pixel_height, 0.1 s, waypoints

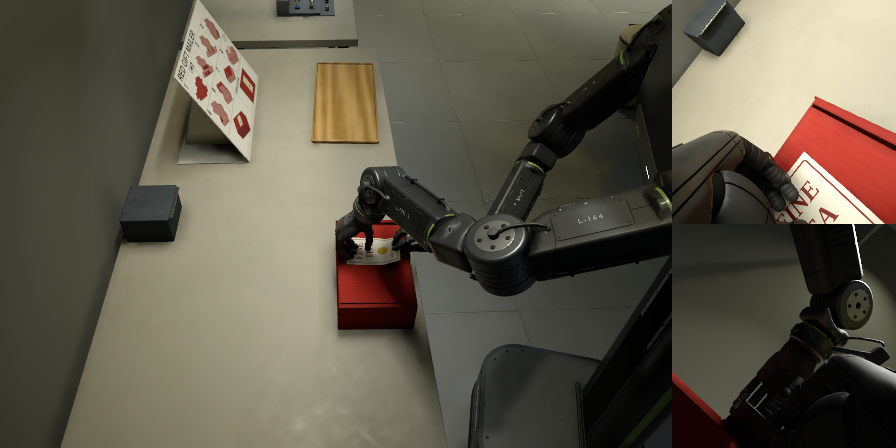R 138 894 798, -88 47 -1, -47 -88 -5, 0, tips 12 35 105, 17 44 106, 3 44 105, -10 41 102, -23 40 92. L 59 899 803, 30 95 -7, 93 -30 -22, 15, tips 13 -25 104, 18 -52 104, 3 -53 104, -11 -55 102, -23 -56 92. Base. Camera 991, 1 72 70, 100 -1 0

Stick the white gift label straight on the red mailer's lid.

R397247096500500500501t500501499i500499499m500500500r500499500l500500500 L360249084499501500502t500500500i500497501m500499501r500499500l500500500 B500500500
